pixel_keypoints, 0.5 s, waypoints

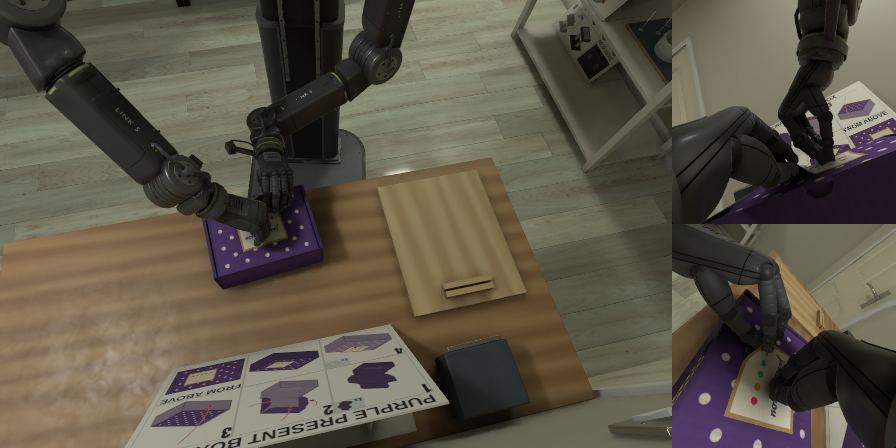R -156 11 814, 2 53 85, 100 -5 0, 0, tips 12 34 104, 18 41 105, 4 41 105, -10 42 102, -23 44 92. L -132 -32 828, 2 100 3, -31 -2 95, 0, tips 12 -33 104, 18 -42 105, 4 -43 106, -11 -37 102, -23 -40 92. Base. Camera 1636, 2 -41 -91

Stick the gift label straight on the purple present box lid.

R407455506412509505426509505t502515494i499493497m500497498r500500500l500501500 L431383490432475493434473486t500504501i500497500m500496500r500496500l499497500 B500500500
